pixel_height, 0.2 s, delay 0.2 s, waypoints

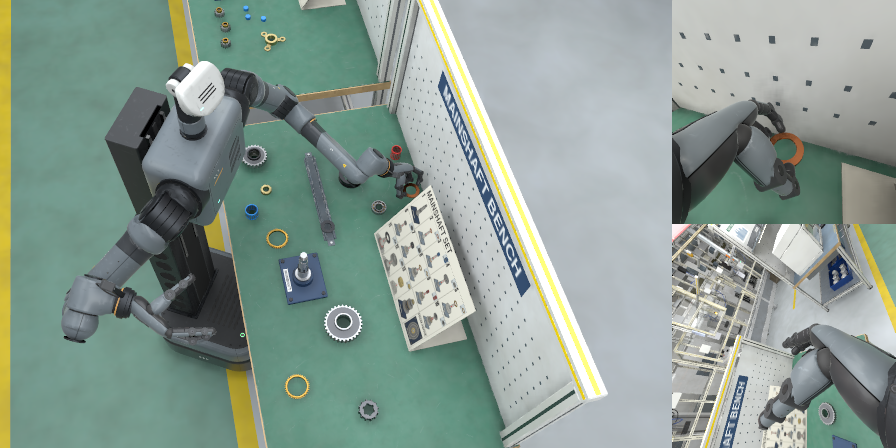R -211 1281 504, 90 4 44, 39 39 -84, 96, tips 17 -13 122, 29 106 123, 6 107 125, -18 107 121. L 365 1850 1163, 38 84 -39, -64 -6 -76, 31, tips 17 -14 109, 27 -79 110, 6 -45 63, -14 -42 57. Base. Camera 1922, 5 87 48, 100 -6 0

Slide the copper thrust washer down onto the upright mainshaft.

R198305641t500500500 L401190132500532501485t501493499i500507498m500500500r500500500 B500500500
